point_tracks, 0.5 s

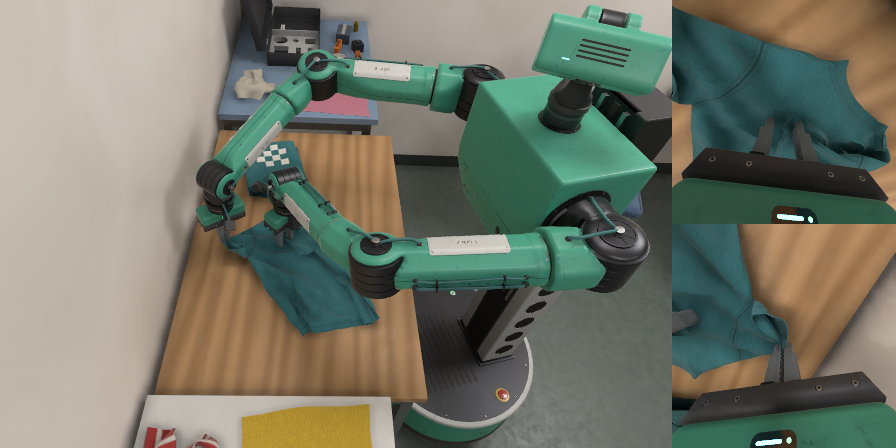R -296 34 1189, -11 66 75, -82 37 -44, 3. L -143 38 1244, -12 66 74, 67 -50 55, 28. Base. Camera 999, 5 -65 -76
0: (219.2, 204.8, 1.100)
1: (227.1, 234.3, 1.194)
2: (219.2, 237.6, 1.184)
10: (284.8, 207.2, 1.155)
11: (289.6, 232.4, 1.258)
12: (276.9, 241.4, 1.231)
base: (0.000, 0.000, 0.000)

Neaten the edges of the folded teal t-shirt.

0: (219.1, 204.8, 1.100)
1: (226.7, 234.4, 1.194)
2: (219.5, 237.4, 1.185)
10: (283.5, 204.3, 1.137)
11: (288.5, 230.0, 1.240)
12: (273.8, 239.9, 1.210)
